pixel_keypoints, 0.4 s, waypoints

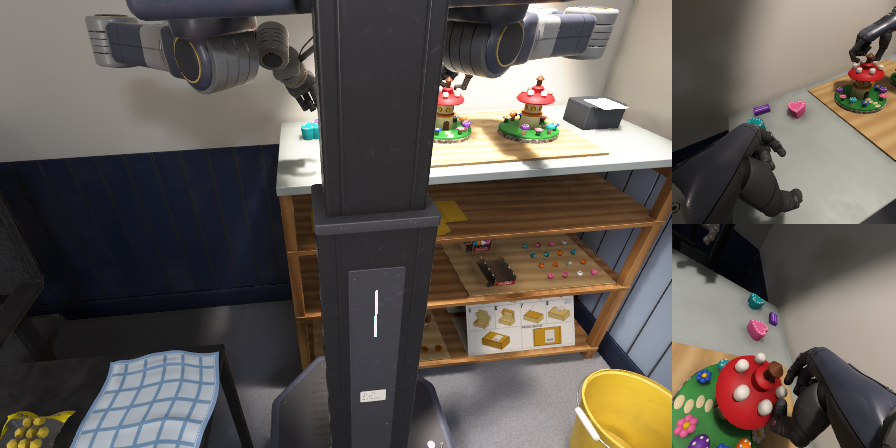R 342 -407 1151, -10 77 63, -91 -32 25, 11, tips 18 29 107, 17 65 108, 6 44 72, -10 41 62, -21 39 56. L -18 -268 947, 46 74 50, 0 56 -83, 32, tips 15 -14 125, 15 -80 126, 7 -43 74, -10 -40 66, -22 -39 60. Base. Camera 1303, -3 -83 -55

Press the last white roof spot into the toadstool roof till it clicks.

R618228501615293494608293494t500505500i501492500m500500502r500499504l500500504 L468271500492342503492334497t500500500i500500500m500500500r500500499l500500500 B500500500
